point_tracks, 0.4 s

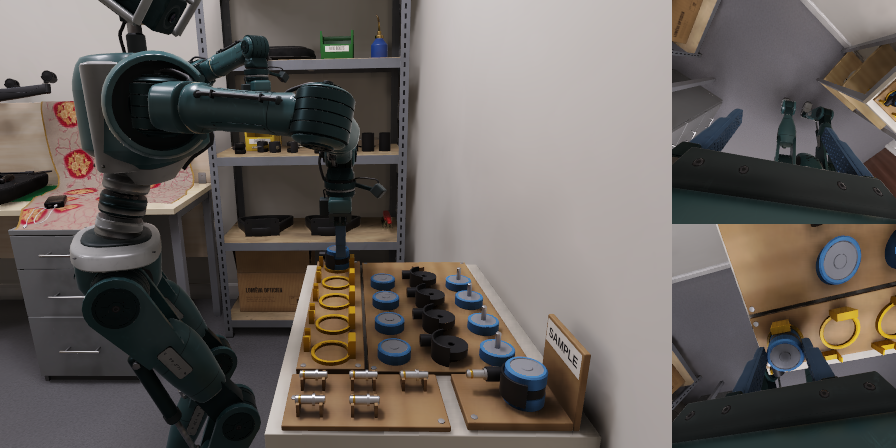R 11 52 1017, 2 96 28, -3 28 -96, 49. L -216 -281 1298, 2 96 28, 39 25 -89, 110. Base. Camera 387, -2 -96 -28
0: (339.3, 193.8, 0.983)
1: (340.2, 241.3, 1.050)
2: (339.8, 251.5, 0.984)
10: (256.4, 80.4, 1.265)
11: (265.1, 125.8, 1.241)
12: (254.0, 123.2, 1.356)
base: (0.000, 0.000, 0.000)

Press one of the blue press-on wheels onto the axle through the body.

0: (339.4, 191.9, 0.982)
1: (340.2, 240.4, 1.043)
2: (339.8, 248.8, 0.989)
10: (257.4, 80.4, 1.265)
11: (266.0, 125.8, 1.241)
12: (254.8, 123.2, 1.356)
